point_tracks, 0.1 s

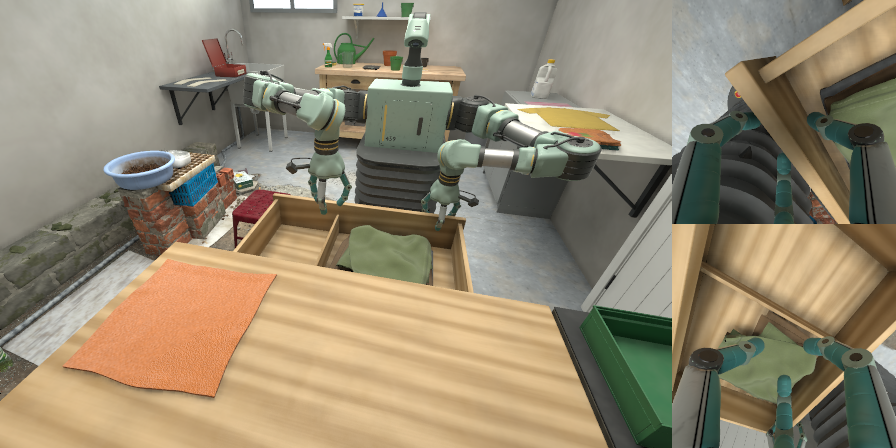R -24 -58 841, 0 82 57, 24 -55 80, 52, tips 0 -34 147, 29 17 147, -29 17 146. L 338 -16 1012, 2 75 66, -24 65 -72, 59, tips 0 38 147, 32 -19 147, -32 -19 147. Base. Camera 1358, 1 -82 -57
0: (325.6, 161.0, 0.772)
1: (322.7, 208.7, 0.812)
2: (329.6, 195.7, 0.869)
3: (0.000, -0.034, 0.147)
4: (0.029, 0.017, 0.147)
5: (-0.029, 0.017, 0.146)
10: (445.1, 188.1, 0.933)
11: (437.2, 225.9, 0.984)
12: (437.1, 210.7, 1.041)
13: (0.000, 0.038, 0.147)
14: (0.032, -0.019, 0.147)
15: (-0.032, -0.019, 0.147)
base: (0.000, 0.000, 0.000)

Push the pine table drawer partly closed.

10: (444.9, 189.0, 0.928)
11: (437.0, 226.9, 0.979)
12: (436.9, 211.6, 1.036)
14: (0.033, -0.019, 0.147)
15: (-0.033, -0.019, 0.147)
